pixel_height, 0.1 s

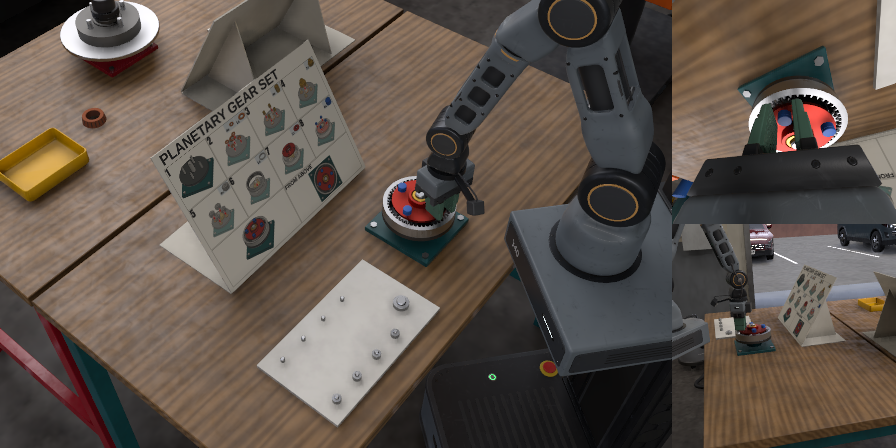R 201 1095 992, 1 100 0, -81 0 -59, 22. Base. Camera 1189, 0 76 65, 100 0 0

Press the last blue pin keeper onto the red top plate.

R440201107500500500509 B500500500
